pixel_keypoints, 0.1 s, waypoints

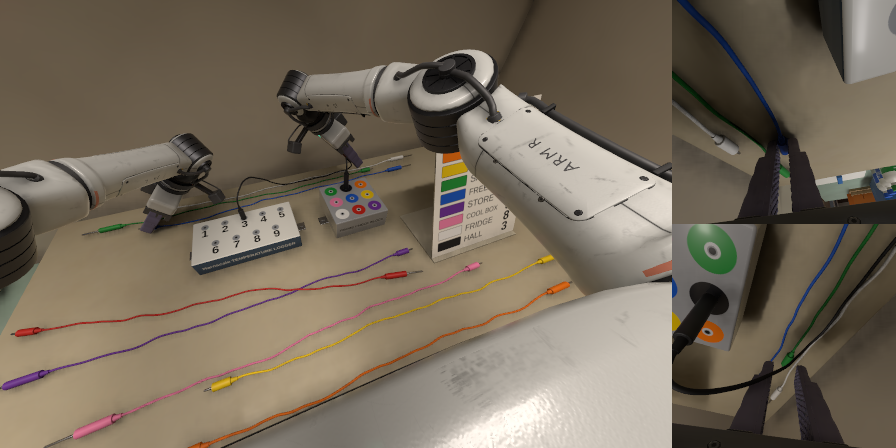R 51 -186 661, 50 26 83, -56 -63 54, 26. L -465 2 572, -70 54 47, 14 75 -64, 11. Base. Camera 1303, 0 -65 -76

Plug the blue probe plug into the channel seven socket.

R496366501522408501512397501 L331458504313505510316496497 B500500500
